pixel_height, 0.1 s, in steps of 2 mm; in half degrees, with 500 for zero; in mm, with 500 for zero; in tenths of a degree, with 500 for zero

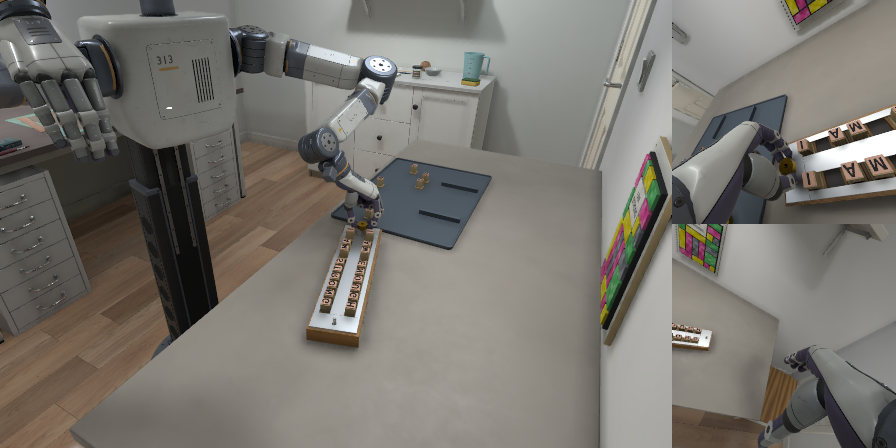R -311 173 511, 0 100 0, 73 0 -69, 96, tips 15 -12 123, 21 106 124, 4 106 125, -13 107 122, -28 104 102. L 67 519 897, 0 100 0, -100 0 -8, 23, tips 16 -29 125, 24 -67 125, 6 -67 125, -9 -40 66, -21 -39 60. Base. Camera 1434, 0 50 86, 100 -1 0

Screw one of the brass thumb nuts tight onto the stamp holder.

R087135631500500500500 L361222457500552500482t500489496i499507498m500508497r500500497l500500497 B500500500
